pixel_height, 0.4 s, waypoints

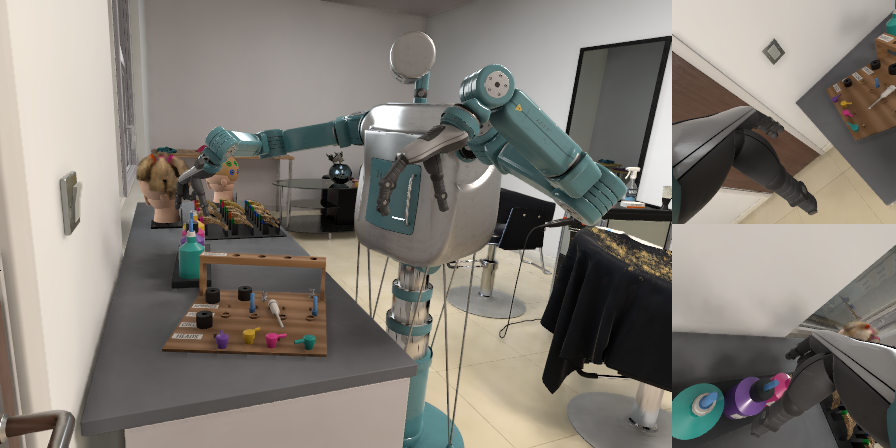R -404 282 1244, 0 100 0, -88 -1 48, 70, tips 16 -12 123, 16 103 125, 6 43 75. L 139 138 723, 0 100 0, 93 0 36, 96, tips 15 12 123, 21 -106 124, 4 -106 125. Base. Camera 476, 1 24 97, 100 -6 0

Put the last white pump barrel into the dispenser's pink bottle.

R200205210500489500474t499521501i499487501m499501501 L413204339501499500500
